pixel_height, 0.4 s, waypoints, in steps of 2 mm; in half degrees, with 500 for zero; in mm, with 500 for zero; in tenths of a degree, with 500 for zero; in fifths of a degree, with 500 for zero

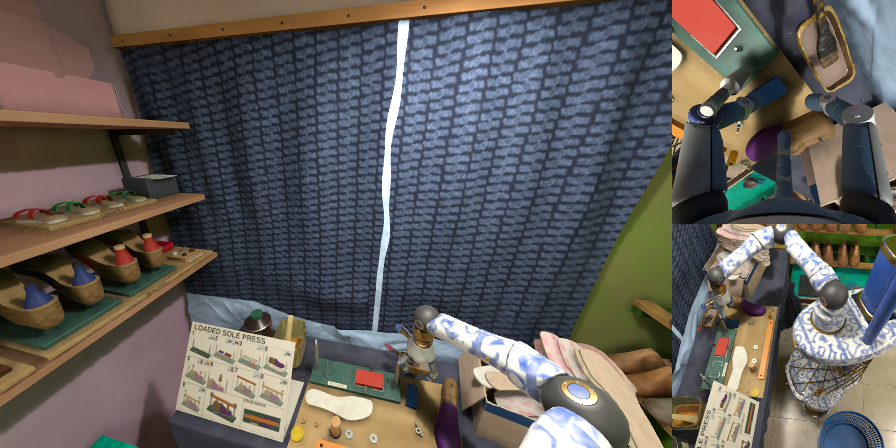R 281 748 546, 5 99 12, 99 -6 12, 55, tips 0 -36 146, 31 18 147, -31 18 146. Base. Head -13 21. Camera 1633, 0 36 93, 100 0 0

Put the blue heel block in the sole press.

R413381405500500500500t500501500i499499500m501500500
